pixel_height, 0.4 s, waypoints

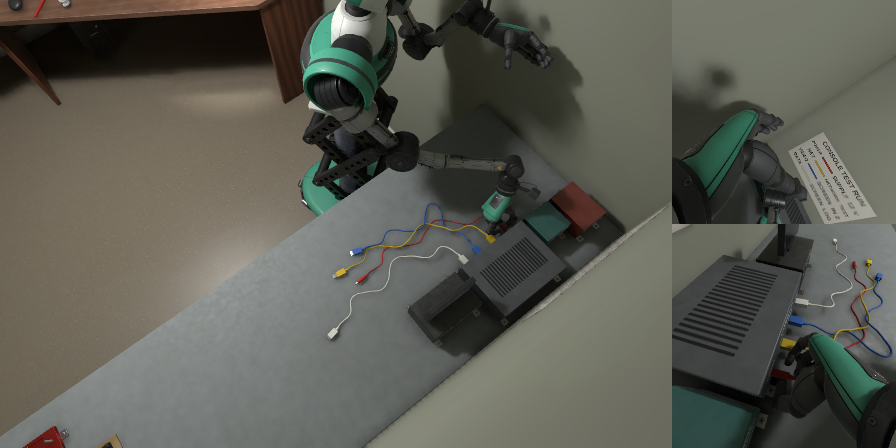R 456 1436 565, 41 87 -28, -81 22 -54, 15, tips 16 26 107, 17 67 108, 7 44 67, -10 43 58, -22 41 52. L 454 1029 879, 20 12 -97, -97 -11 -22, 96, tips 15 12 123, 21 -106 124, 4 -106 125, -13 -107 122, -28 -104 102. Base. Camera 1465, -5 92 38, 100 6 0

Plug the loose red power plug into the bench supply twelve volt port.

R497221086496492500501t500500500i500501500m499499507r500498507l501498507 L527061436 B500500500
